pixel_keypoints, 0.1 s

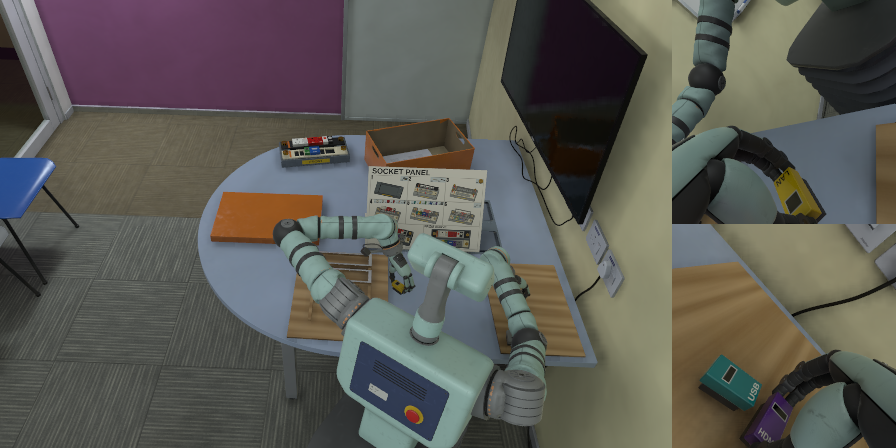R 584 240 1780, -2 74 67, 100 6 -3, 40, tips 13 12 104, 20 65 105, 6 64 105. L 199 192 1686, -2 73 68, -70 -50 51, 38, tips 12 -14 104, 20 -65 105, 6 -65 105. Base. Camera 1419, 2 -73 -68

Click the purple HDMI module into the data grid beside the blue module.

R684565493669600493682602494t503538487i498482496m499481493 L566551500557584498567595502t503464486i498520495m498520493 B500500500
